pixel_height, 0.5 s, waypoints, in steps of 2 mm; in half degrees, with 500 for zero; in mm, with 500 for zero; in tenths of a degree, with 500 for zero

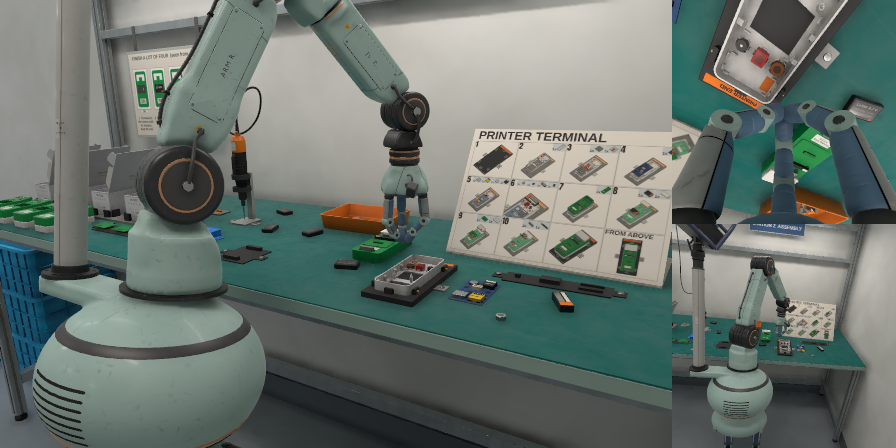R 128 300 1022, -1 100 0, -88 -1 47, 0, tips 0 -7 145, 6 4 144, -6 4 144. Base. Camera 1172, -1 25 97, 100 4 0

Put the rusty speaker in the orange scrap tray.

R409244432499509500507t500496502i504502503m496502503 B500500500
